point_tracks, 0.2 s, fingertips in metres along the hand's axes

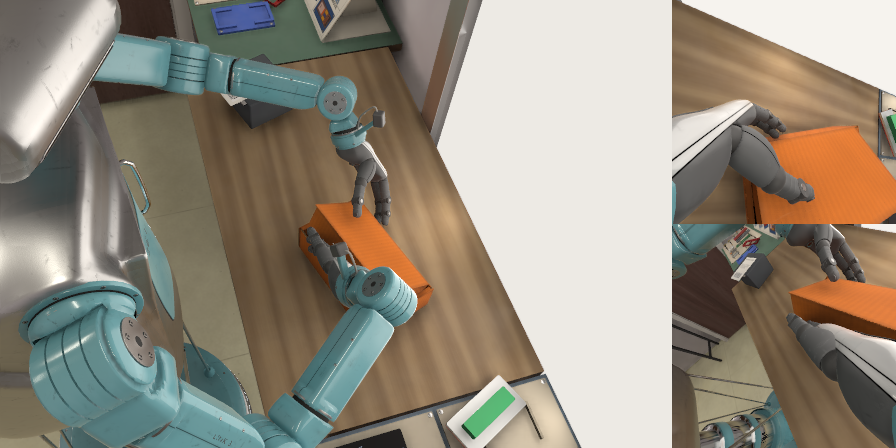R -87 79 1076, -94 15 32, 24 -39 89, 29, tips 55 104 74, 27 143 97, 5 152 103. L 64 -17 1190, -2 99 -15, -51 -14 -85, 84, tips 15 3 124, 21 -96 125, 4 -96 125. Base. Camera 1883, 6 -53 -84
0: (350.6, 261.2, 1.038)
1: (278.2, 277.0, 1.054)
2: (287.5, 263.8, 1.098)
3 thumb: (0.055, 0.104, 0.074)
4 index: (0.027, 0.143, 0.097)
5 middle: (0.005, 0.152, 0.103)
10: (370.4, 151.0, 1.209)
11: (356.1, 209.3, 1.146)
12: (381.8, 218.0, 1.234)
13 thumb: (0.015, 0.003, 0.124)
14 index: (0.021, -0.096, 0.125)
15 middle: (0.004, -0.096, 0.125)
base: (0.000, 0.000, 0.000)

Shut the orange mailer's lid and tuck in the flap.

0: (358.9, 255.4, 1.035)
1: (286.2, 271.5, 1.052)
2: (295.8, 257.7, 1.098)
4 index: (0.027, 0.144, 0.097)
5 middle: (0.007, 0.157, 0.097)
10: (369.9, 151.9, 1.209)
11: (356.1, 210.3, 1.147)
12: (380.8, 218.9, 1.232)
13 thumb: (0.015, 0.002, 0.125)
14 index: (0.020, -0.097, 0.126)
15 middle: (0.003, -0.088, 0.126)
